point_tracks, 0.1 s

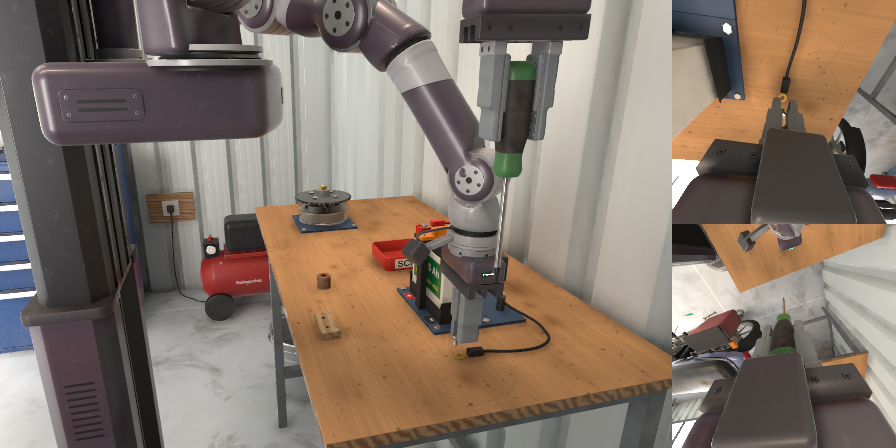R 163 -90 435, 1 95 31, 100 -4 9, 30. L 182 150 667, 0 95 31, 17 31 -94, 10. Base. Camera 395, -1 -95 -31
0: (525.7, -18.8, 0.398)
1: (484.7, 125.8, 0.433)
2: (536.5, 124.7, 0.438)
10: (471.2, 250.2, 0.629)
11: (468.2, 334.8, 0.653)
12: (459.2, 323.7, 0.681)
base: (0.000, 0.000, 0.000)

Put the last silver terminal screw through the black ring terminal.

0: (525.8, -19.1, 0.398)
1: (500.2, 125.2, 0.434)
2: (521.1, 124.8, 0.436)
10: (479.6, 252.2, 0.633)
11: (476.8, 336.1, 0.657)
12: (467.8, 325.6, 0.684)
